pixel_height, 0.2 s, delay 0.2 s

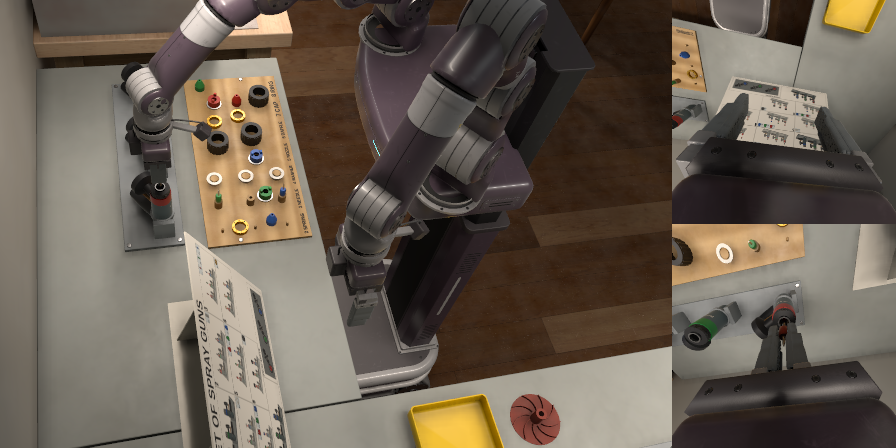R -181 1125 844, 0 100 0, 23 0 -97, 12. L 164 958 526, 0 100 0, 23 0 -97, 94. Base. Camera 1315, 12 82 56, 99 -15 0

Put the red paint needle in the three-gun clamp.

R158173186500500500496 L348288358 B500500500
